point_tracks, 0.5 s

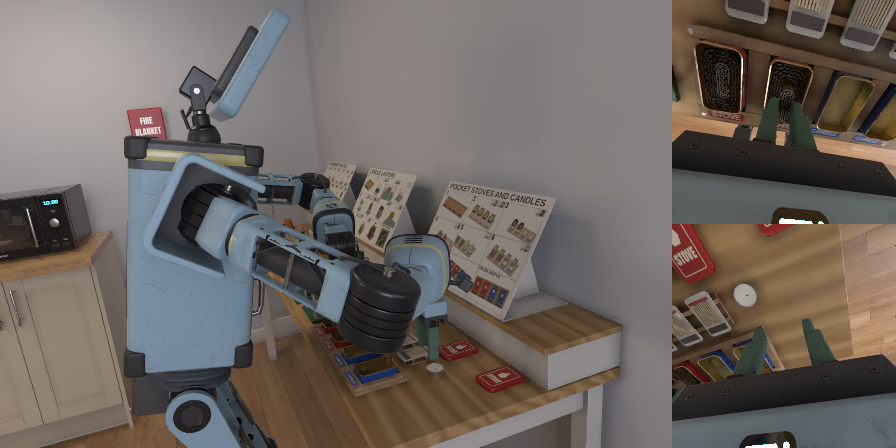R 193 257 920, 10 97 23, 19 20 -96, 45. L 30 256 1160, 10 97 23, 31 19 -93, 15. Base. Camera 1386, -10 -97 -23
0: (423.5, 292.3, 0.892)
1: (420.9, 338.5, 0.951)
2: (433.2, 353.2, 0.888)
10: (342.2, 277.1, 1.133)
11: (348.7, 322.4, 1.144)
12: (344.3, 317.2, 1.177)
base: (0.000, 0.000, 0.000)

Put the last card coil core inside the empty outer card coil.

10: (343.8, 285.0, 1.137)
11: (349.8, 329.8, 1.149)
12: (345.8, 325.0, 1.178)
